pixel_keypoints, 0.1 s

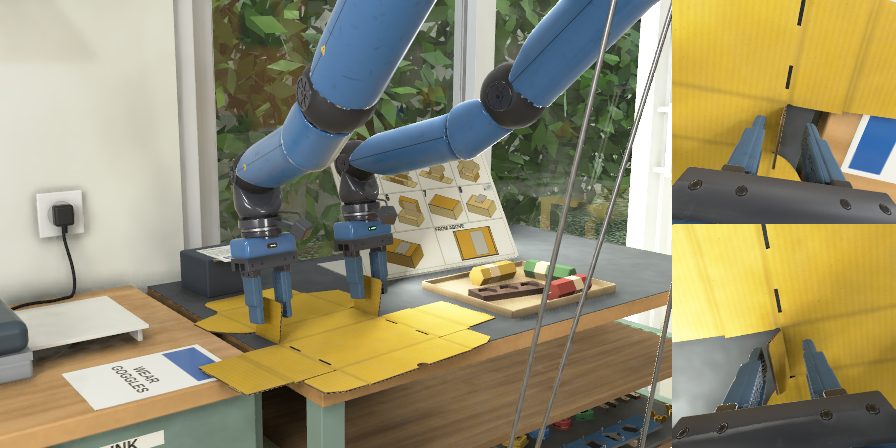R 57 114 1368, 10 99 7, -77 12 -62, 43. L -103 140 1236, 10 99 7, -77 12 -63, 42. Base. Camera 1283, -1 -98 -19

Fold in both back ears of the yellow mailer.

R526494498 L427518499419636499451625499 B500500500
